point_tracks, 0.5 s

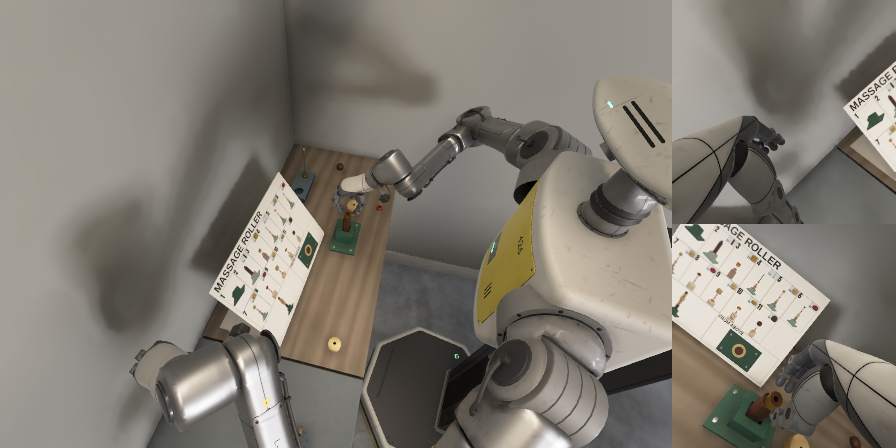R 40 -46 1074, -5 61 79, -97 -21 10, 30, tips 15 27 134, 26 73 136, 7 73 135, -11 43 71. L -267 267 591, -4 60 80, 92 34 -21, 104, tips 9 10 133, 25 -112 135, 7 -113 135, -11 -113 131. Base. Camera 982, 4 -60 -80
0: (350.5, 182.9, 0.979)
1: (355.0, 210.5, 1.072)
2: (340.0, 207.4, 1.077)
3: (0.015, 0.027, 0.134)
4: (0.026, 0.073, 0.136)
5: (0.007, 0.073, 0.135)
6: (-0.011, 0.043, 0.071)
10: (159.7, 353.5, 0.495)
11: (214.7, 388.2, 0.578)
12: (157.9, 357.9, 0.604)
13: (0.009, 0.010, 0.133)
14: (0.025, -0.112, 0.135)
15: (0.007, -0.113, 0.135)
16: (-0.011, -0.113, 0.131)
base: (0.000, 0.000, 0.000)

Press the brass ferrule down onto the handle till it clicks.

0: (350.6, 182.5, 0.977)
1: (353.6, 209.9, 1.070)
2: (341.6, 207.4, 1.074)
3: (0.016, 0.033, 0.134)
4: (0.026, 0.066, 0.136)
5: (0.007, 0.067, 0.135)
10: (159.6, 353.5, 0.495)
11: (214.7, 388.1, 0.578)
12: (157.9, 357.8, 0.604)
